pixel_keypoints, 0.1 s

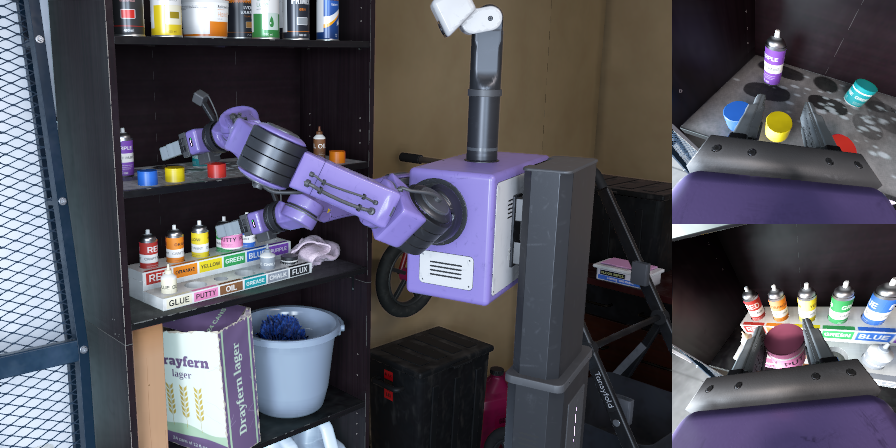R -247 10 1745, -83 19 52, 49 -19 85, 50. L -347 -158 1639, -75 16 64, 62 -17 77, 51. Base. Camera 1422, 0 -98 -22

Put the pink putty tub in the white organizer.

R414518509365535508381527504 L360365516334381512309385511
